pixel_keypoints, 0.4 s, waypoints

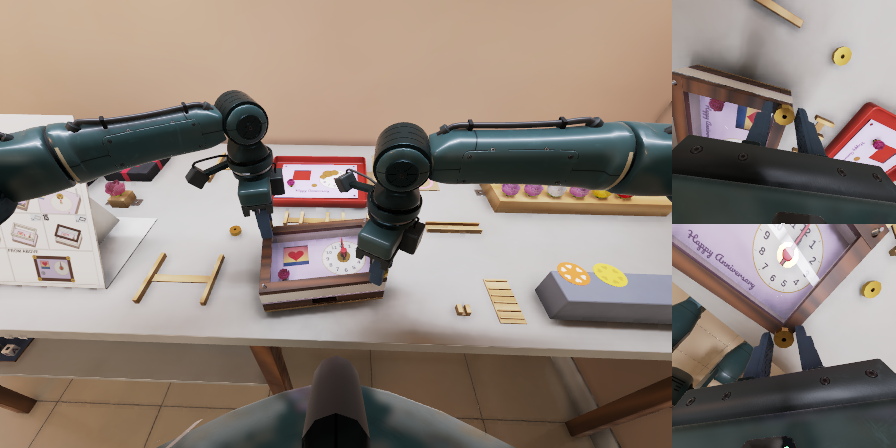R 75 73 471, 0 71 70, 51 -60 61, 30. L -133 1 549, 0 72 69, -18 -68 71, 30. Base. Head 0 44. Camera 459, 0 -72 -69

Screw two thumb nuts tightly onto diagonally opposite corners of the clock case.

R554485500542571520546559481 L417420500430495481430505520 B500500500
